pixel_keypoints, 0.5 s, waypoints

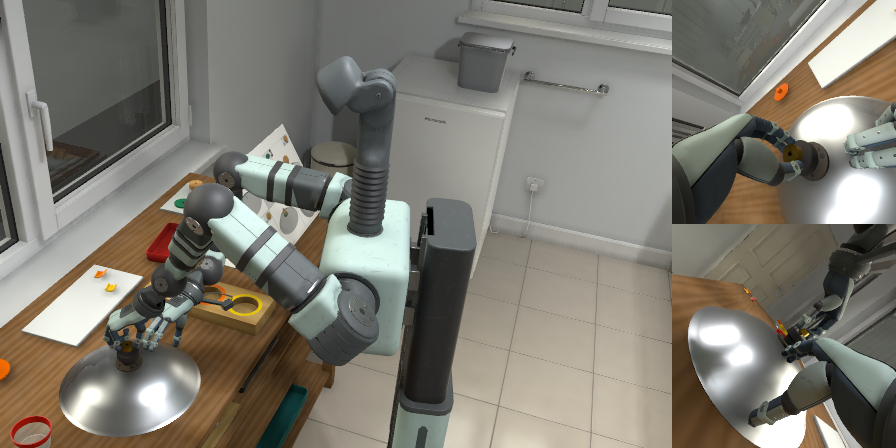R -394 274 1608, -33 94 8, -43 -8 -90, 80, tips 13 -7 104, 20 86 105, 6 86 106, -8 34 56. L -441 254 1494, -7 86 51, 99 2 10, 20, tips 13 -23 104, 21 -56 106, 5 -56 106, -8 -35 47. Base. Camera 1131, 7 -85 -51

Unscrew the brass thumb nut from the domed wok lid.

R343609501340679499316685508t500500500i500500500m499482500r500500500 L288610500301683493284672507t499502500i500498500m500498500r500502500 B500500500
